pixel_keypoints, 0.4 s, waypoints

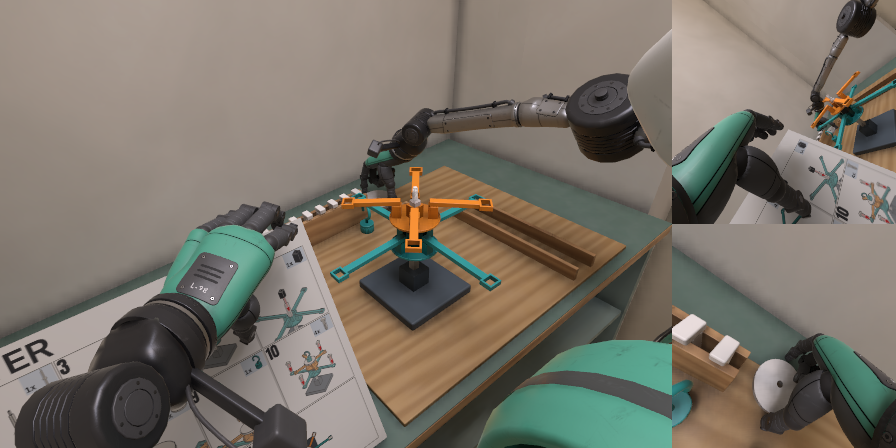R 99 -65 1023, 3 85 53, -58 -42 70, 56, tips 15 -2 124, 15 96 125, 6 44 75, -10 40 66, -22 39 59. L -72 58 450, 8 22 97, -32 93 -18, 96, tips 15 12 123, 21 -106 124, 4 -106 125, -13 -107 122, -28 -104 102. Base. Camera 565, -9 -81 -57

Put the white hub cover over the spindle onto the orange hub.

R542386500550466503531450498t500505500i500495500m500500500r500500500l500499500 L393560499 B500500500
